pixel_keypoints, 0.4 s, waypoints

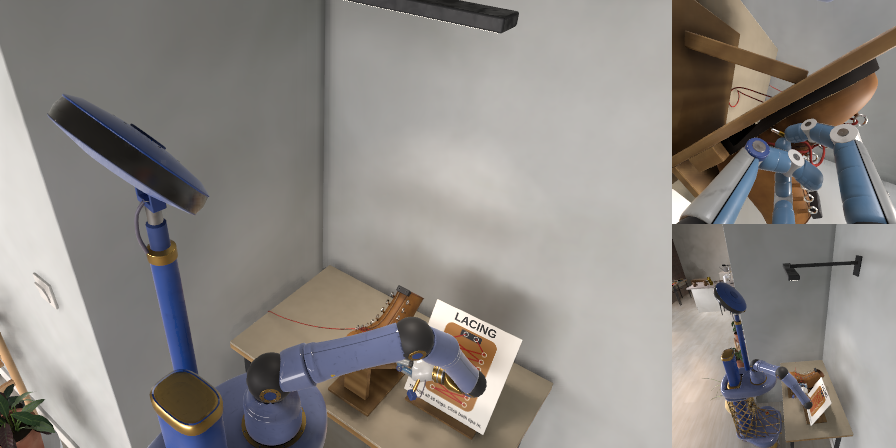R 150 378 1582, -83 -17 52, 0 -95 -31, 15, tips 0 28 99, 9 5 135, -8 3 133. Base. Camera 2174, 2 -82 -57

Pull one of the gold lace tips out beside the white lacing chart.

R588708497550696495549688496t500500499i497499499m504499497
